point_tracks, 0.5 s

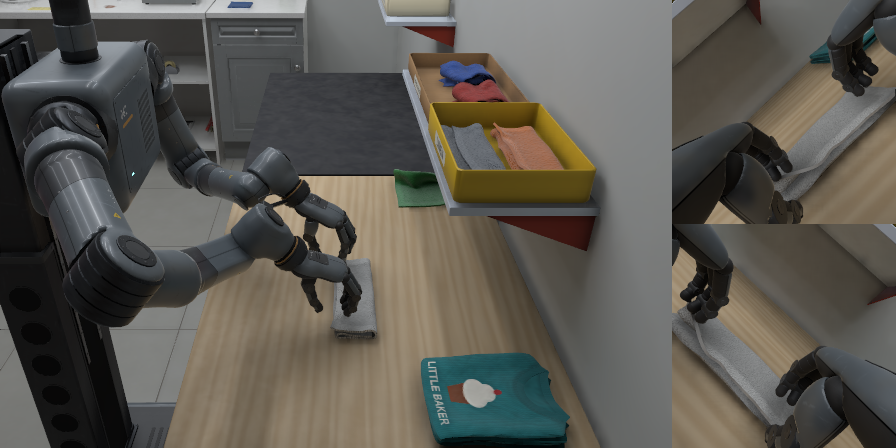R -8 150 1160, 10 85 51, 99 -16 7, 33, tips 16 22 123, 26 71 124, 6 72 124, -15 72 121. L -13 62 1309, 9 85 51, -98 0 19, 33, tips 17 -22 124, 26 -71 125, 6 -72 124, -15 -72 121. Base. Camera 782, 0 -86 -51
0: (323.6, 249.4, 1.099)
1: (316.8, 304.3, 1.159)
2: (344.3, 299.6, 1.162)
3: (0.016, 0.022, 0.123)
4: (0.026, 0.071, 0.124)
5: (0.006, 0.072, 0.124)
6: (-0.015, 0.072, 0.121)
10: (323.1, 203.2, 1.247)
11: (317.0, 251.8, 1.314)
12: (341.1, 252.1, 1.304)
13: (0.017, -0.022, 0.124)
14: (0.026, -0.071, 0.125)
15: (0.006, -0.072, 0.124)
16: (-0.015, -0.072, 0.121)
base: (0.000, 0.000, 0.000)

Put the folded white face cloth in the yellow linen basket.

0: (323.5, 249.5, 1.099)
1: (316.7, 304.4, 1.159)
2: (344.3, 299.7, 1.162)
3: (0.016, 0.021, 0.123)
4: (0.025, 0.070, 0.124)
10: (323.3, 199.7, 1.245)
11: (316.3, 248.7, 1.310)
12: (340.4, 249.2, 1.301)
13: (0.017, -0.023, 0.124)
